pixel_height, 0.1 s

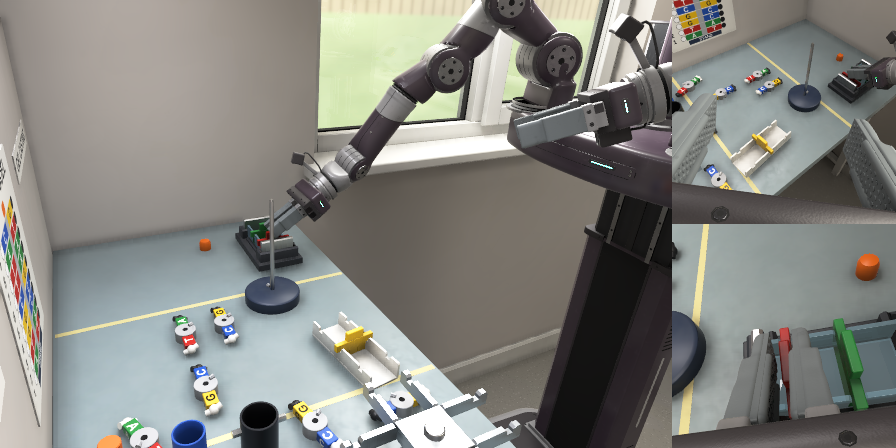R -114 461 971, -74 56 -37, -45 0 89, 14. L 258 153 650, -89 40 22, 30 13 95, 94. Base. Camera 537, 2 42 91, 100 -4 0

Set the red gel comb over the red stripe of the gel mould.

R273217100500500500500 L526130385
